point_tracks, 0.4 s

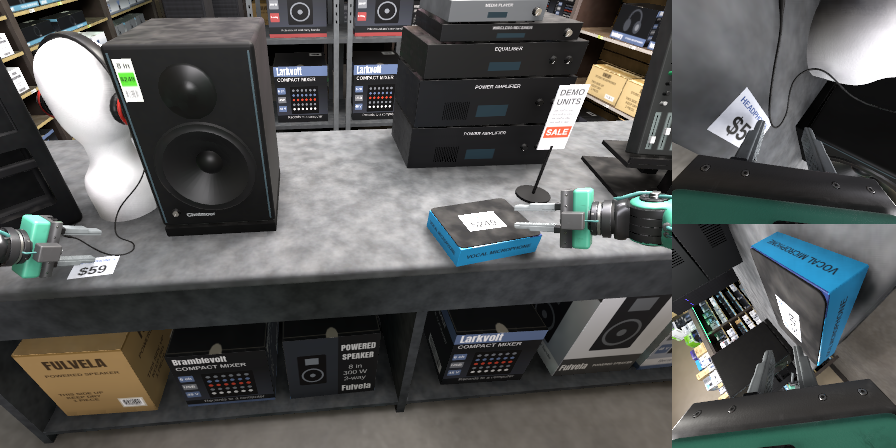R 387 -15 764, -76 -4 64, 7 99 14, 26. L -523 46 780, 44 3 90, 29 -95 -10, 50. Camera 561, 0 -79 -61
0: (590.3, 217.4, 0.687)
1: (520.5, 204.8, 0.761)
2: (520.5, 226.6, 0.767)
10: (21.4, 245.6, 0.672)
11: (93.0, 228.7, 0.776)
12: (85.8, 259.9, 0.783)

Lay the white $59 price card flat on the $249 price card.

0: (587.0, 219.3, 0.677)
1: (515.8, 201.6, 0.746)
2: (516.6, 235.2, 0.757)
10: (23.3, 248.6, 0.676)
11: (94.4, 231.4, 0.780)
12: (87.2, 262.5, 0.787)
